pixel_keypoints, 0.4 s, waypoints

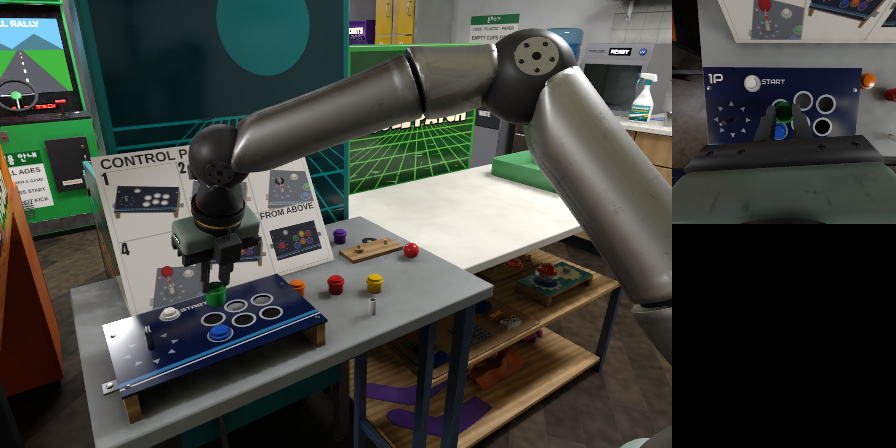R -187 86 682, -21 75 62, 79 -25 57, 23. Base. Camera 456, -1 -92 -38

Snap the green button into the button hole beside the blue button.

R377513505368603514380596495 B500500500
